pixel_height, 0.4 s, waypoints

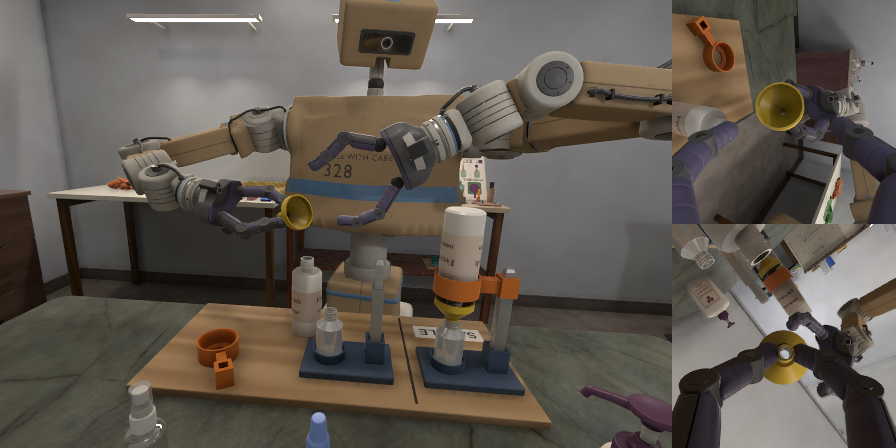R -85 107 503, 93 12 -34, 34 -61 71, 8, tips 0 -12 146, 0 13 146. L -3 63 474, -88 47 4, -47 -88 8, 72, tips 0 45 146, 0 -44 146. Base. Camera 325, 1 23 97, 100 -3 0

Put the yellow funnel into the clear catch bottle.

R283211225486498500492t500509497i500486495 L332191262500500500501t500500500i500500500
